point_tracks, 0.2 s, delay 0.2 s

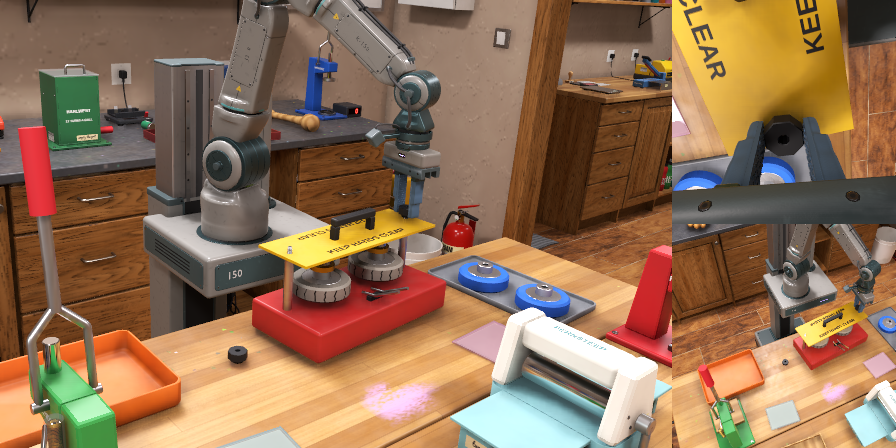R 135 -30 1367, -6 94 33, -59 -30 75, 31. Base. Camera 599, 7 -94 -33
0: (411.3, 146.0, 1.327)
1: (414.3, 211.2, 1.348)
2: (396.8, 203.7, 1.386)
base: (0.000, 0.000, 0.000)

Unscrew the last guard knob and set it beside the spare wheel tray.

0: (411.1, 145.4, 1.328)
1: (410.5, 207.4, 1.366)
2: (399.7, 206.5, 1.367)
